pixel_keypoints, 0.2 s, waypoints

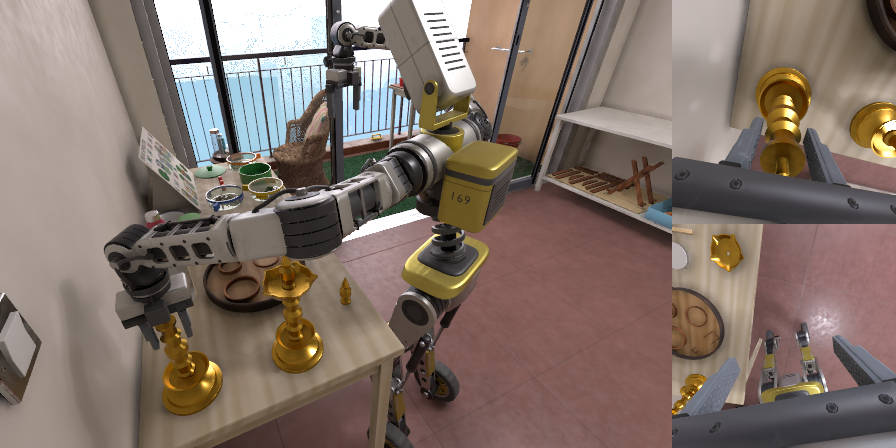R 26 -361 1062, 2 84 54, 66 -42 62, 110. L -314 214 642, 2 84 54, 89 -27 38, 49. Base. Camera 689, -2 -84 -54

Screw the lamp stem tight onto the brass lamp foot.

R507267500 L316595500352647516319683484 B500500500
